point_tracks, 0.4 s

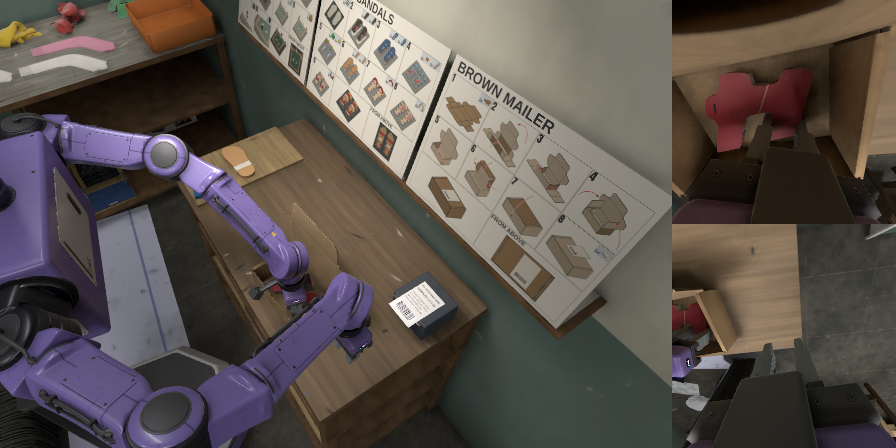R 22 258 935, 1 62 78, 60 62 -50, 29. L -104 209 1161, 1 62 78, 27 75 -60, 33. Base. Camera 1884, -1 -62 -78
0: (346.2, 322.2, 0.841)
1: (338.8, 339.6, 0.947)
2: (353.3, 357.6, 0.923)
10: (290.4, 280.1, 1.067)
11: (296.6, 313.8, 1.145)
12: (292.1, 296.1, 1.177)
base: (0.000, 0.000, 0.000)

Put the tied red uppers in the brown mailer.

0: (346.1, 322.2, 0.841)
1: (338.7, 339.6, 0.947)
2: (353.2, 357.6, 0.922)
10: (290.6, 282.0, 1.074)
11: (297.5, 317.4, 1.149)
12: (292.1, 295.8, 1.188)
